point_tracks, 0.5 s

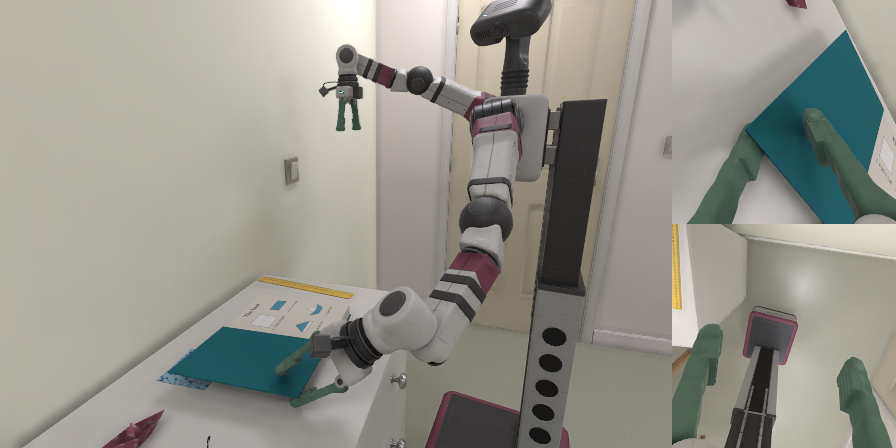R 42 -317 1171, 3 96 26, 48 -25 84, 100. L -66 248 562, -77 56 29, -48 -82 31, 35. Camera 428, -3 -96 -26
0: (347.0, 86.8, 1.140)
1: (339.2, 126.3, 1.121)
2: (355.8, 125.6, 1.222)
10: (353.3, 345.4, 0.527)
11: (285.3, 364.6, 0.570)
12: (300.8, 397.9, 0.553)

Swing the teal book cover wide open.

10: (355.0, 346.1, 0.527)
11: (287.3, 365.9, 0.570)
12: (303.0, 399.0, 0.553)
